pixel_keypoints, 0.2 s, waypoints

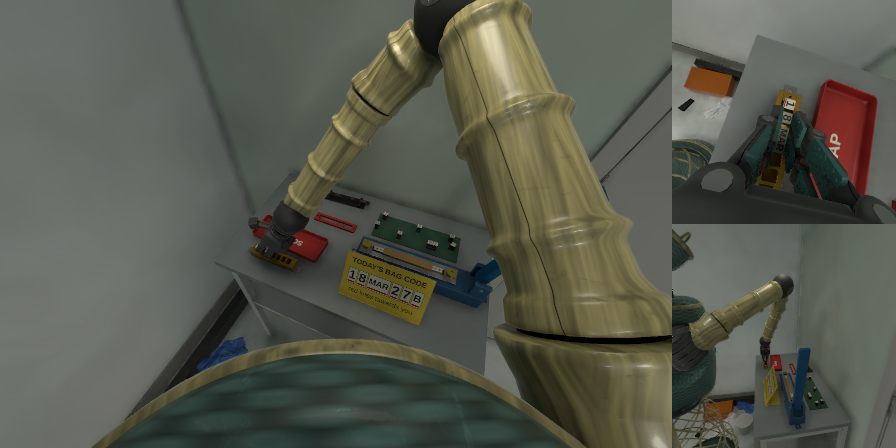R -215 74 827, -46 41 79, 41 -69 60, 14. Base. Head -2 49. Camera 731, 0 -65 -76

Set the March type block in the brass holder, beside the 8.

R442512501429538504433530497 B500500500 E501500
